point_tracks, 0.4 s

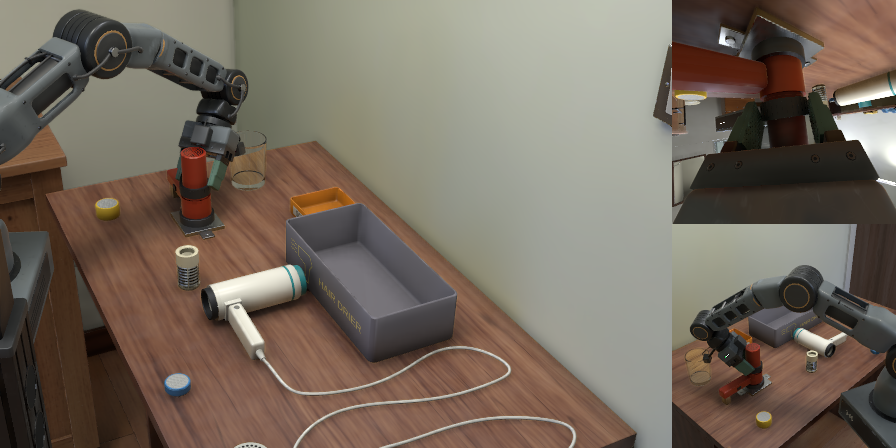R -261 -85 1748, -24 96 -15, 94 19 -28, 56. Base. Camera 919, 3 -86 -51
0: (214.2, 118.8, 1.766)
1: (179.8, 174.6, 1.758)
2: (215.8, 181.8, 1.737)
base: (0.000, 0.000, 0.000)

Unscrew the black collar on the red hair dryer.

0: (179.6, 118.8, 1.764)
1: (173.3, 181.4, 1.734)
2: (210.4, 175.9, 1.758)
